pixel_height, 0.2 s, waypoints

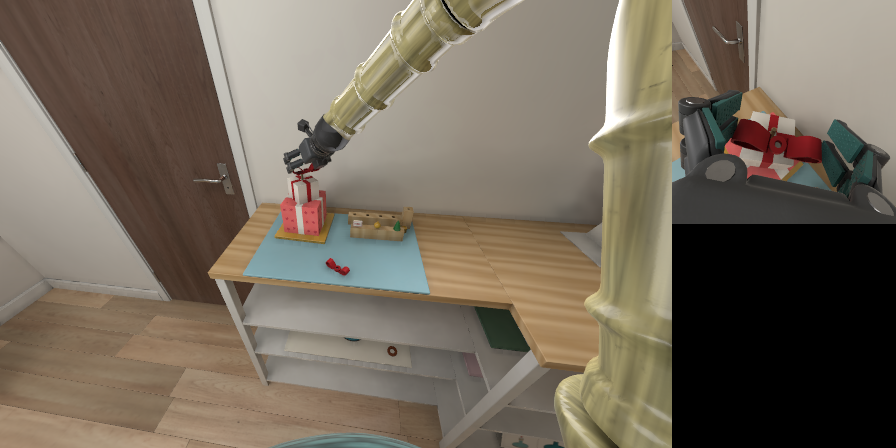R -104 271 731, -42 58 70, 86 0 52, 104. Camera 544, 0 58 82, 100 0 0

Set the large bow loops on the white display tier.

R299159275500494501494
